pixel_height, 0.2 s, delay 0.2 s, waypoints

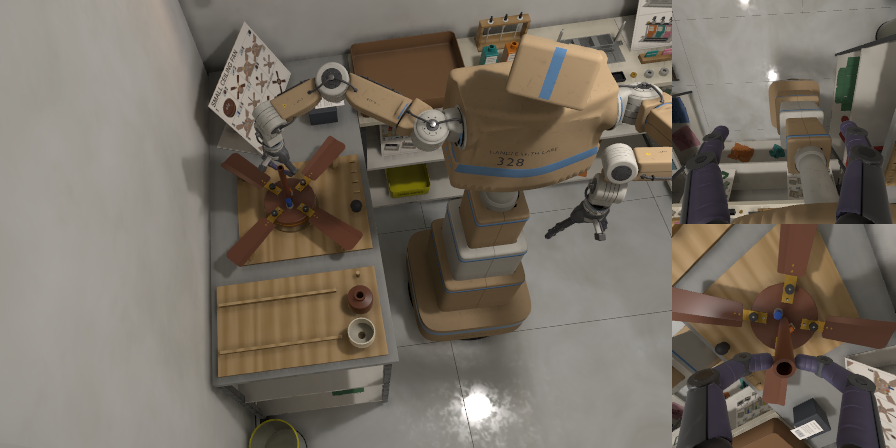R -276 1491 961, 0 100 0, -86 0 52, 21, tips 0 -19 130, 0 18 131. L 574 1392 666, 0 100 0, -99 0 -11, 126, tips 0 75 146, 0 -74 147. Base. Camera 1754, -6 89 45, 100 7 0

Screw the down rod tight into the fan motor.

R280170263500457500514t500493500i500508499 L575231363500500500500 B500500500
